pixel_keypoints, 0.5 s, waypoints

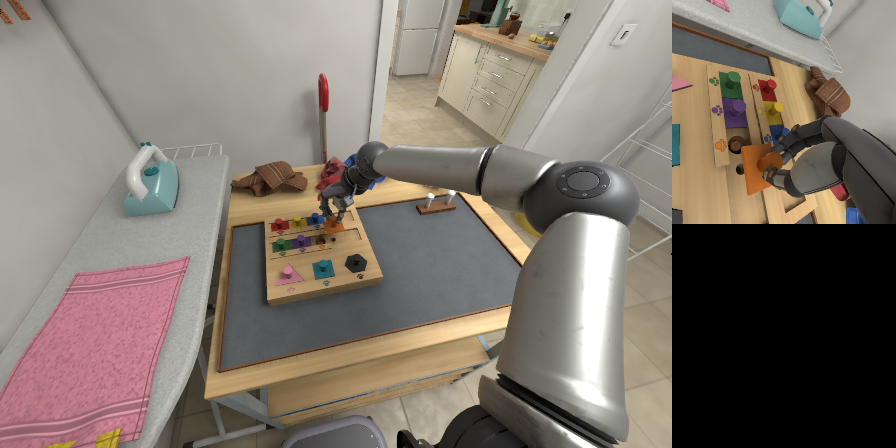R -4 -16 622, 3 78 63, -77 -38 51, 13, tips 13 27 104, 20 54 105, 5 52 105, -8 36 47. Base. Head -12 47. Camera 1402, 0 -68 -73

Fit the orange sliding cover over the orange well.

R504441532508503532502499521t501510497i499495498m500495498r500500500 B500501500
